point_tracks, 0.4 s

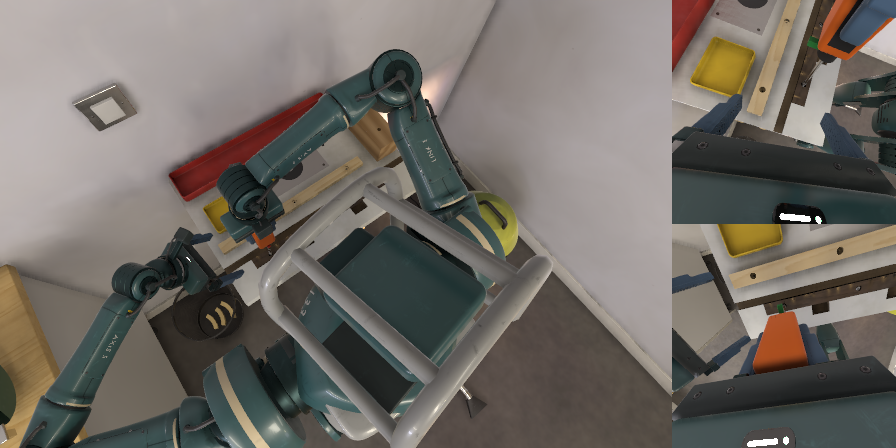R -163 18 759, -5 36 93, 81 -54 25, 42. L -265 74 811, 45 -14 88, 69 69 -24, 110. Base. Camera 884, 4 -36 -93
0: (250.2, 209.3, 0.647)
1: (247.7, 238.8, 0.751)
2: (272.1, 223.4, 0.767)
10: (177.5, 268.1, 0.705)
11: (238.4, 275.0, 0.795)
12: (204.5, 235.3, 0.826)
base: (0.000, 0.000, 0.000)

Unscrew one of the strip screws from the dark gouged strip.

0: (250.6, 209.4, 0.650)
1: (250.1, 237.8, 0.755)
2: (270.4, 224.9, 0.768)
10: (178.5, 267.6, 0.706)
11: (239.3, 274.6, 0.797)
12: (205.4, 235.0, 0.828)
